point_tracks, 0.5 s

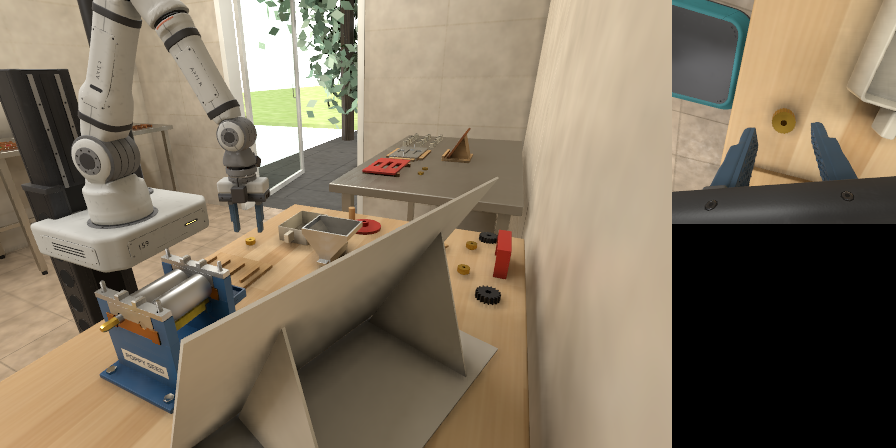R -216 7 870, 2 92 39, 100 1 -7, 48. Base. Camera 1245, -2 -92 -39
0: (241.8, 178.7, 0.823)
1: (234.3, 225.6, 0.873)
2: (261.1, 225.9, 0.868)
base: (0.000, 0.000, 0.000)

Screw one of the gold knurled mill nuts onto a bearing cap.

0: (243.6, 191.2, 0.837)
1: (236.1, 236.6, 0.886)
2: (262.6, 237.0, 0.882)
